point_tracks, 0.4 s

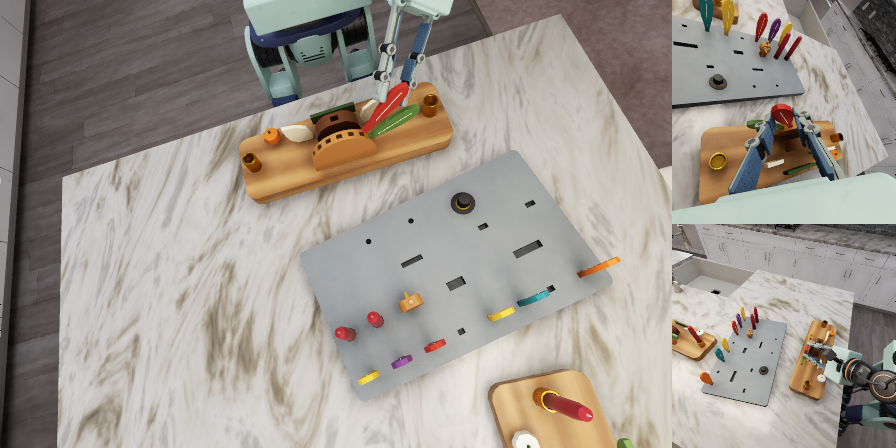R 94 -222 608, -22 90 38, -85 2 -53, 33. Camera 700, -17 -31 -94
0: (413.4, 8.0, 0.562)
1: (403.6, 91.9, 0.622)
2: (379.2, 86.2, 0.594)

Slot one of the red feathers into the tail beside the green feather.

0: (409.0, 13.4, 0.570)
1: (398.5, 95.5, 0.628)
2: (376.8, 90.7, 0.603)
